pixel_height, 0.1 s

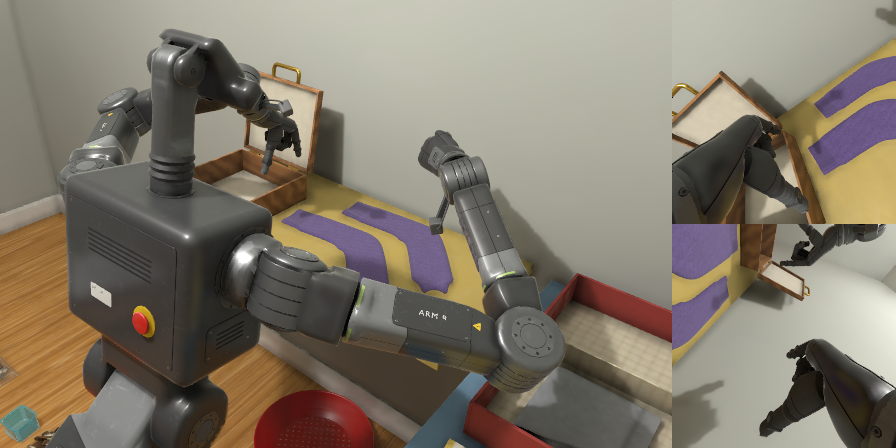R 253 499 1080, 56 33 76, -76 -16 63, 72, tips 15 -12 123, 15 106 124, 6 43 75, -10 40 66, -21 39 60. L -104 572 1213, 0 100 0, -59 0 -81, 72, tips 15 12 123, 15 -106 124, 6 -43 75, -10 -40 66, -21 -39 60. Base. Camera 733, 2 52 85, 100 -3 0

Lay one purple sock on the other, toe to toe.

R448173206484512531499t500500500i500500500m500500499r500500500l500500500 L281160160500500500499t500500500i500500500m500501501r500500500l500500500 B500500500
